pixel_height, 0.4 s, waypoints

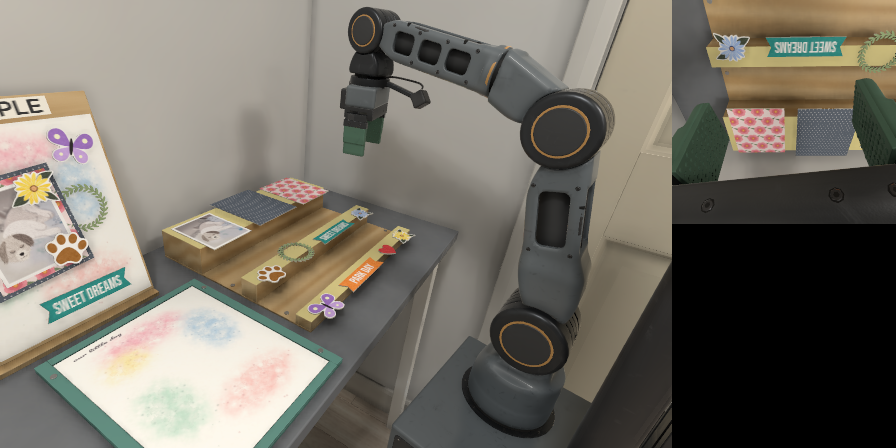R 67 189 725, 0 100 0, -38 0 -93, 94. Base. Camera 416, 4 45 89, 100 -8 0

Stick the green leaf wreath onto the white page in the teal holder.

R339166186500447500500
